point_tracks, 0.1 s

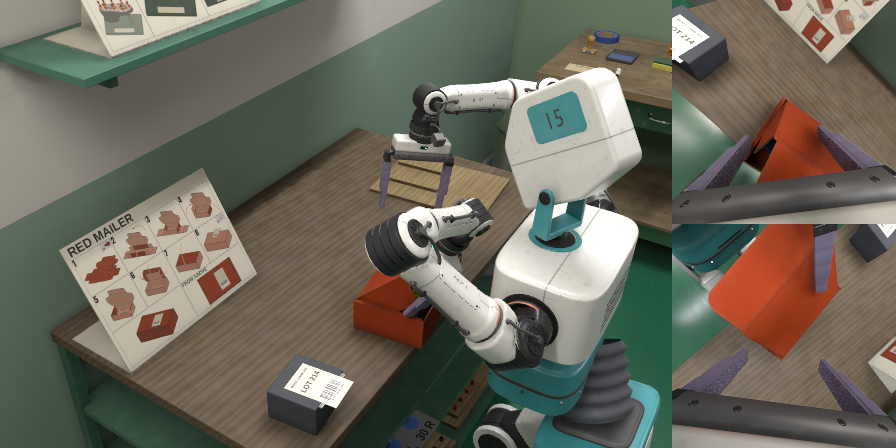R 179 -49 1720, -12 89 44, -99 -5 -16, 128. L 146 134 1573, -47 57 68, -21 -82 54, 121. Base. Camera 1106, 0 -84 -55
0: (418.1, 155.9, 1.666)
1: (439.4, 204.2, 1.731)
2: (379.5, 200.7, 1.708)
10: (432.3, 254.8, 1.492)
11: (393.3, 257.3, 1.611)
12: (410.3, 312.6, 1.535)
base: (0.000, 0.000, 0.000)

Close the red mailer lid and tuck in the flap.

0: (400.0, 152.5, 1.675)
1: (428.5, 202.4, 1.710)
2: (367.6, 200.7, 1.718)
10: (432.0, 255.1, 1.493)
11: (393.4, 258.2, 1.612)
12: (410.3, 313.1, 1.535)
